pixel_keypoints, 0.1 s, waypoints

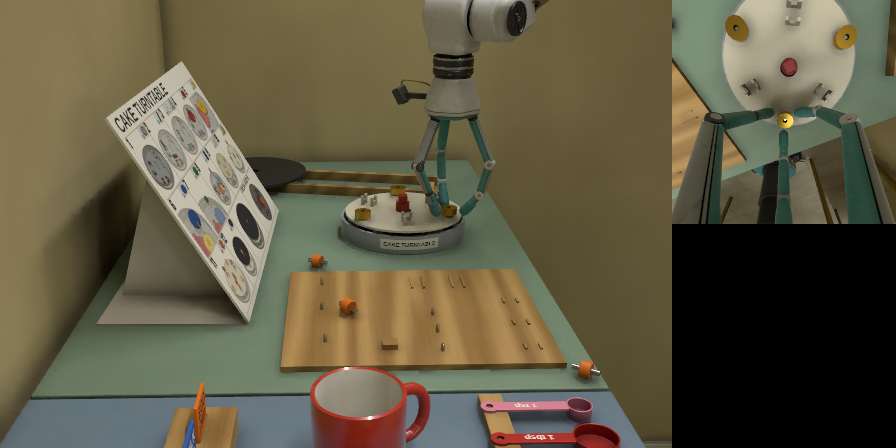R 176 -28 1222, 2 94 35, 81 -21 54, 36, tips 0 -24 199, 21 12 199, -21 12 199. Base. Camera 459, -1 -94 -35

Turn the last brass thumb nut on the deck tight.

R614360500599477502623467499t500500500i499500500m500500500 B500500500
